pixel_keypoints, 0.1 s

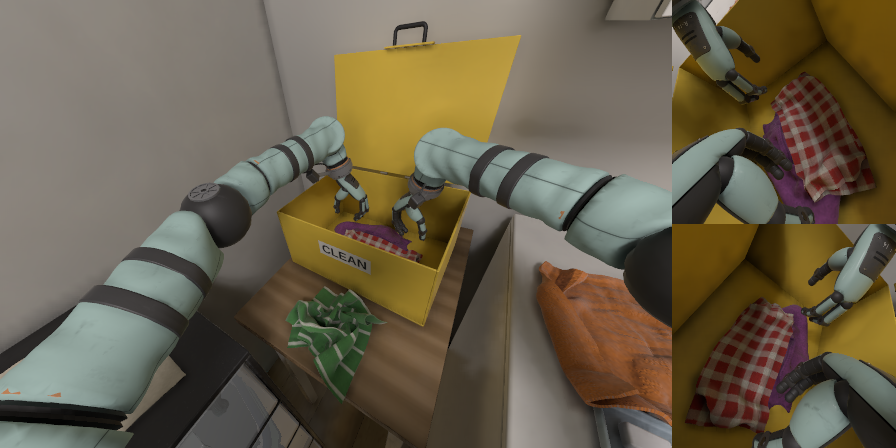R 176 21 521, 33 86 38, -50 -19 85, 44, tips 12 11 104, 18 67 105, 3 68 106. L 31 -29 606, -21 68 70, -95 -31 2, 40, tips 12 -13 104, 18 -65 105, 4 -66 105. Base. Head 20 22. Camera 474, -10 -78 -62

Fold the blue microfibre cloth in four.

R563439495586516490563506501t500500500i500500500m500500500 L523426496502476496520486497t500500500i500501500m500501500 B500500500
